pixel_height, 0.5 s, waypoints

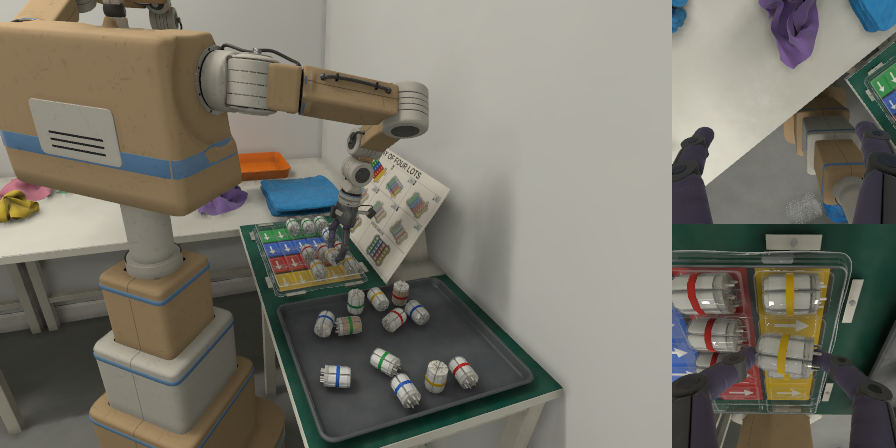R 24 568 944, -19 98 -6, 31 0 -95, 46, tips 0 -31 146, 0 31 146. L -488 261 1283, 0 100 0, 94 0 -34, 126, tips 0 75 146, 0 -74 147. Base. Camera 634, 2 45 89, 100 -5 0

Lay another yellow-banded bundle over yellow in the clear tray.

R334259041501500499485t500511497i500484496 L174103373500500500500 B500500500
